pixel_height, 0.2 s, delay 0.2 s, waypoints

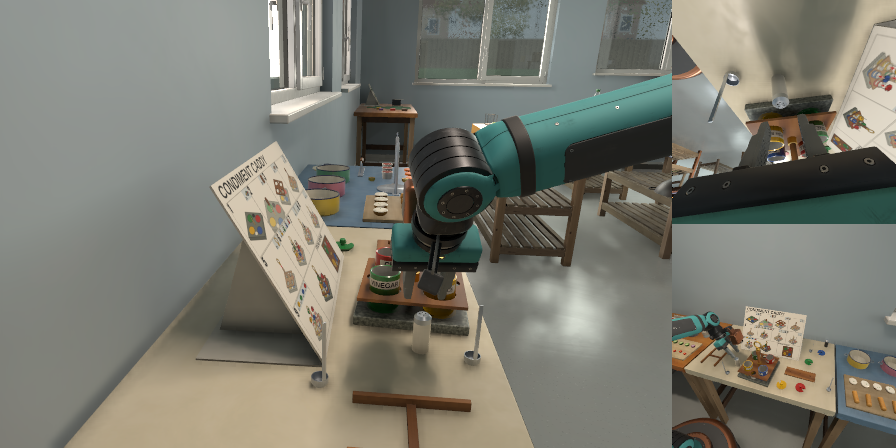R 134 303 627, 2 87 49, -100 1 3, 38. Camera 408, 0 31 95, 100 -1 0

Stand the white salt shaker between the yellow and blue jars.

R424295093500500500500
